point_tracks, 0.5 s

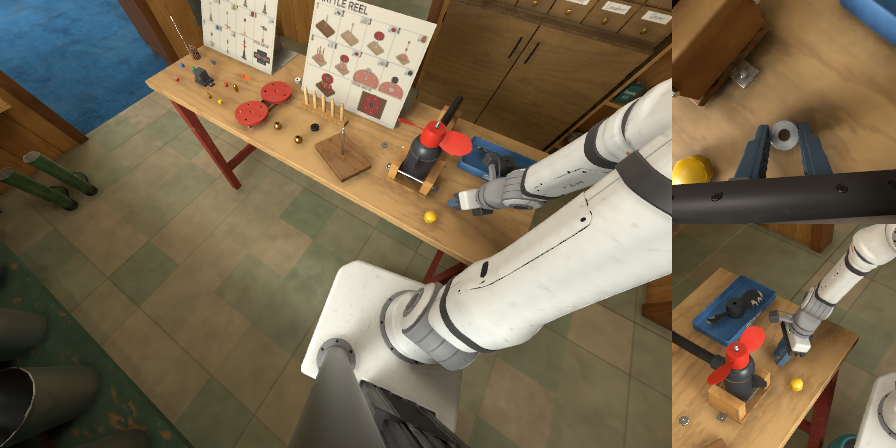R 367 -66 677, -7 2 100, 98 -17 8, 27. Camera 602, 0 -43 -90
0: (486.0, 195.6, 0.557)
1: (449.0, 202.3, 0.675)
2: (463.6, 199.8, 0.679)

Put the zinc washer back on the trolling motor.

0: (491.8, 190.3, 0.533)
1: (456.9, 197.4, 0.652)
2: (463.4, 196.4, 0.654)
